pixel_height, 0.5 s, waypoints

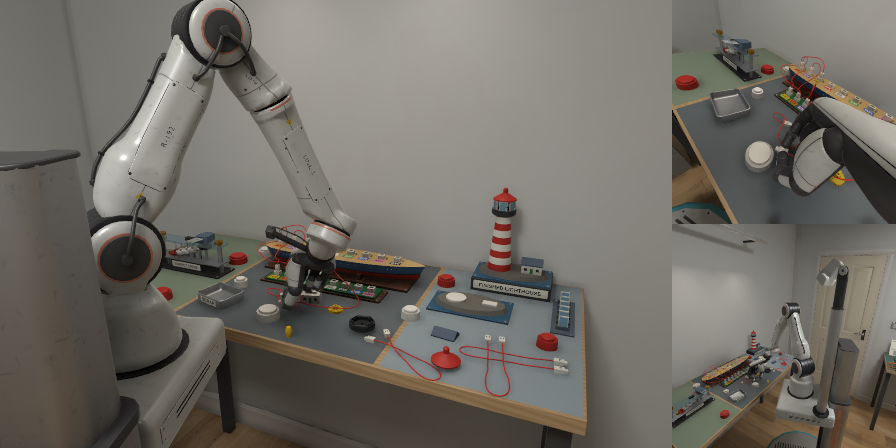R -132 507 1025, -37 93 0, -2 -1 100, 0, tips 25 52 155, 26 81 157, 9 63 92, -14 59 82, -31 58 75. Base. Camera 534, -1 29 96, 100 2 0

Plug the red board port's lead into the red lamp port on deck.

R295284070509517492500t501502499i500498499m500500502r500500502l500499502 B500499500
